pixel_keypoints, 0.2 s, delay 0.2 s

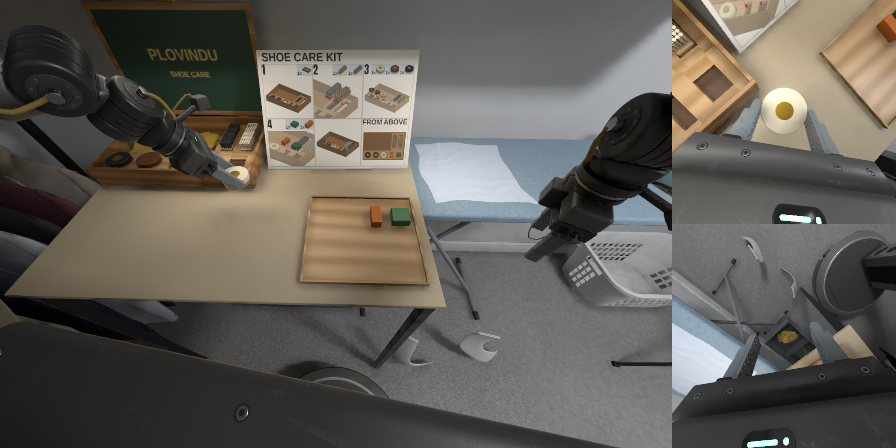R 362 26 434, 0 61 79, -56 65 -51, 70. L -240 -114 556, 43 30 85, 55 66 -52, 60. Base. Head 10 52. Camera 1379, 0 -62 -79

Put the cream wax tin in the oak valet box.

R755448500 L312361562370413573357395551 B500500500
